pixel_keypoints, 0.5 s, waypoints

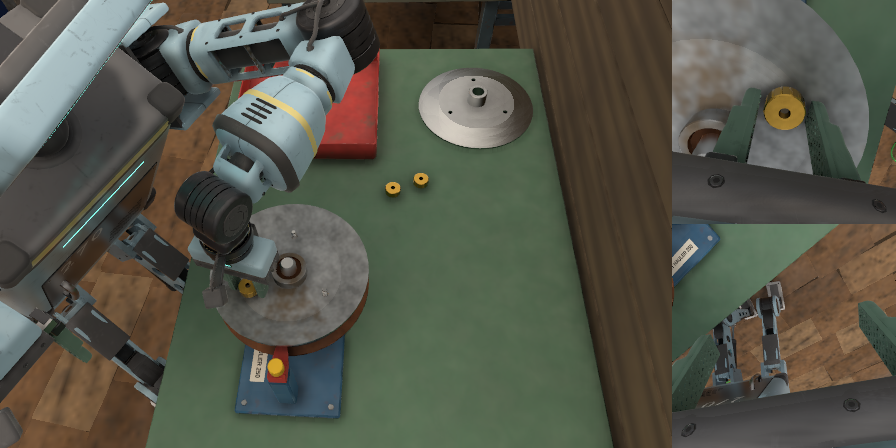R -298 178 534, 6 55 83, -49 74 -45, 110. L -135 93 826, 6 55 84, -95 -23 22, 37. Base. Camera 882, -6 -55 -84

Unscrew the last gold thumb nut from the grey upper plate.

R132707501 L394531500411566511413615489 B500500500
